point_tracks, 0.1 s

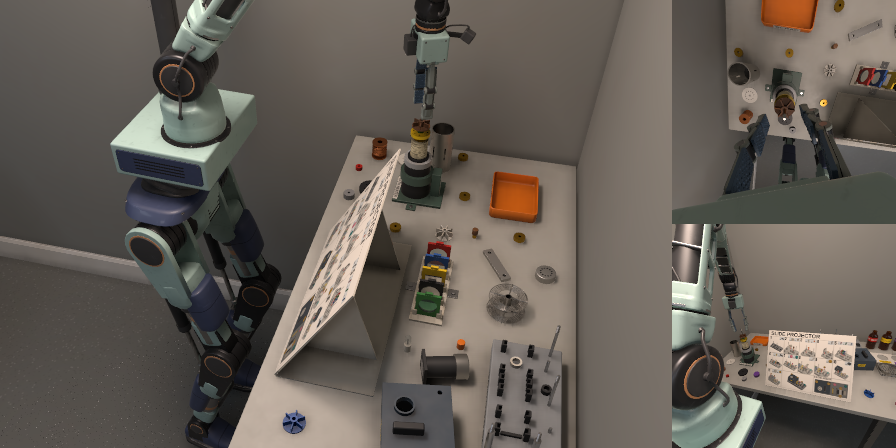R 196 -273 1585, 0 74 67, 17 66 -73, 56. Base. Camera 1109, 0 -75 -66
0: (426.8, 53.1, 1.504)
1: (418.0, 92.5, 1.613)
2: (426.7, 110.5, 1.557)
base: (0.000, 0.000, 0.000)

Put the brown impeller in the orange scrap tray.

0: (424.9, 63.2, 1.520)
1: (416.5, 101.6, 1.629)
2: (425.6, 119.7, 1.573)
